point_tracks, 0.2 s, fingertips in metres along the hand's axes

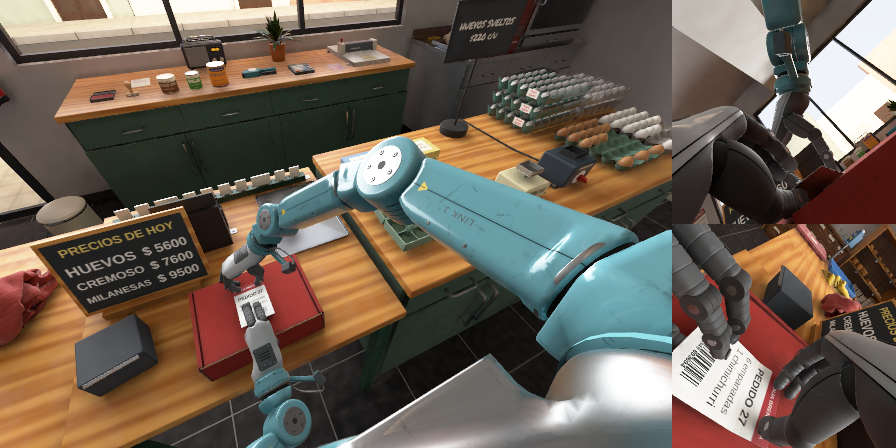R -218 149 673, -3 64 77, -96 20 -20, 32, tips 15 24 124, 21 71 125, 4 71 125. L -177 200 609, -42 -26 87, 23 90 38, 21, tips 15 -28 124, 21 -63 126, 4 -63 125. Base. Head -26 46. Camera 686, 0 -70 -72
0: (234.2, 257.0, 0.581)
1: (257.1, 280.8, 0.679)
2: (235.7, 285.8, 0.668)
3 thumb: (0.015, 0.024, 0.124)
4 index: (0.021, 0.071, 0.125)
5 middle: (0.004, 0.071, 0.125)
10: (266.4, 348.4, 0.504)
11: (258.7, 319.8, 0.616)
12: (252.6, 305.7, 0.601)
13 thumb: (0.015, -0.028, 0.124)
14 index: (0.021, -0.063, 0.126)
15 middle: (0.004, -0.063, 0.125)
base: (0.000, 0.000, 0.000)
head: (-0.450, 0.799)

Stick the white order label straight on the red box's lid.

0: (235.1, 258.3, 0.584)
1: (259.1, 281.4, 0.683)
2: (235.5, 287.1, 0.671)
3 thumb: (0.016, 0.020, 0.125)
4 index: (0.021, 0.074, 0.125)
10: (266.5, 349.2, 0.500)
11: (259.2, 321.9, 0.613)
12: (253.1, 306.8, 0.598)
13 thumb: (0.015, -0.027, 0.125)
15 middle: (0.004, -0.064, 0.125)
